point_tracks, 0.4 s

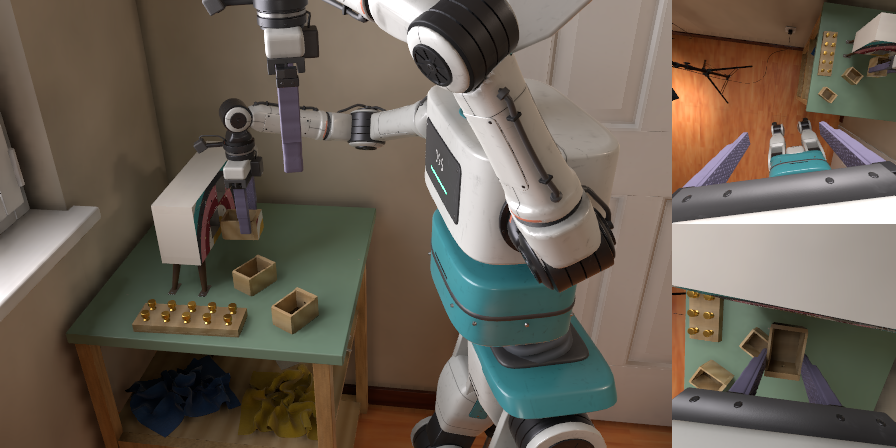R -202 -6 1512, 5 86 50, 12 -50 86, 57. L -64 -115 923, 3 87 49, -11 -49 87, 128. Base. Camera 1630, -4 -87 -49
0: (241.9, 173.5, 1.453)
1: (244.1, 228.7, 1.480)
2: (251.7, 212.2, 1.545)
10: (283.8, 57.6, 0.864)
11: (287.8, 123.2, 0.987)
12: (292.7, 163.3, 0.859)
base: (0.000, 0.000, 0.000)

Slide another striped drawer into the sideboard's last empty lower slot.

0: (235.4, 173.4, 1.449)
1: (237.1, 227.7, 1.480)
2: (245.2, 213.4, 1.537)
10: (283.9, 57.8, 0.864)
11: (287.9, 123.3, 0.988)
12: (292.8, 163.5, 0.860)
